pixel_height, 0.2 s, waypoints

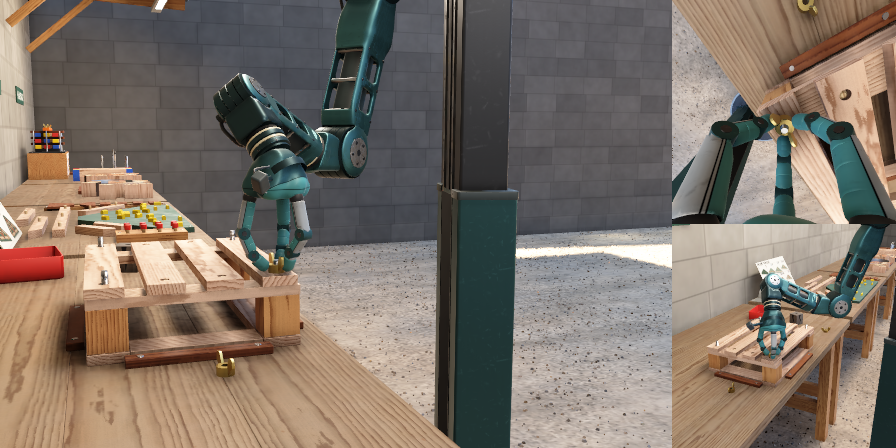R -87 183 1025, 0 100 0, -78 0 62, 22, tips 0 -19 153, 17 10 153, -17 10 153. Base. Camera 306, 0 13 99, 100 0 0

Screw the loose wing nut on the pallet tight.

R276260121500490499483t500505500i501501499m506497499 B500500500
